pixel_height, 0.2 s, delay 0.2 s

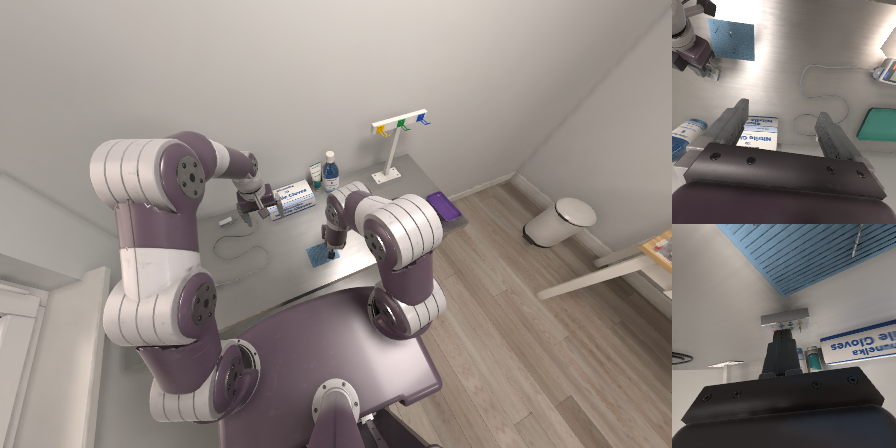R -11 821 498, -4 74 67, -100 0 -6, 0. L -228 605 402, 0 100 0, -94 0 -33, 94. Camera 857, 0 85 53, 100 0 0

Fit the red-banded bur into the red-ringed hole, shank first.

R332224048500500500499 L265216253500500500500
